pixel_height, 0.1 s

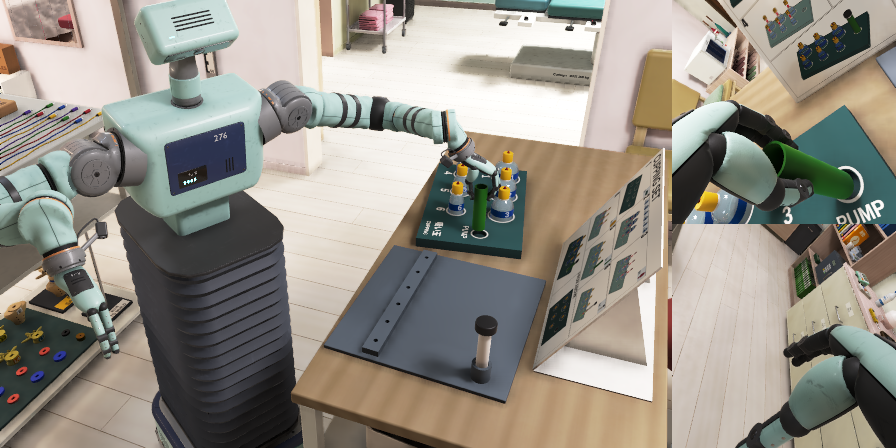R -404 693 792, 0 100 0, 59 0 -81, 81, tips 13 -10 103, 18 89 104, 3 90 105. L 326 791 1366, 0 100 -1, -100 0 5, 25, tips 13 -19 104, 20 -56 105, 5 -56 105. Base. Camera 925, -2 53 85, 100 3 0

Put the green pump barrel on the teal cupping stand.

R100331232 L481196130501500501485t500487497i499505499m500508497 B500500500
